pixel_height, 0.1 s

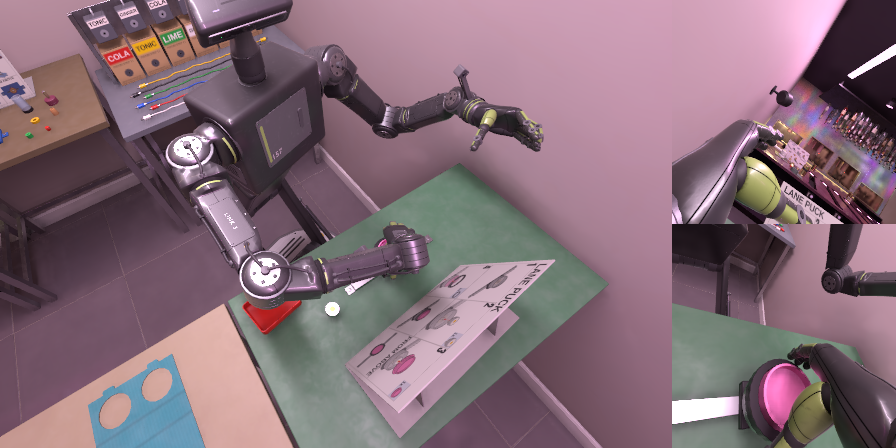R 99 804 426, 0 100 -2, -2 2 100, 96, tips 16 -20 118, 21 114 120, 4 115 121, -13 115 117, -28 111 98. L 330 519 536, -27 0 -96, -89 38 25, 96, tips 15 12 123, 21 -106 124, 4 -106 125, -13 -107 122, -28 -104 102. Base. Camera 870, -5 83 55, 100 6 0

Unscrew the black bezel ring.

R389252066501553500500t499500501i500500500m500500499r500500500l500502499 L503141351
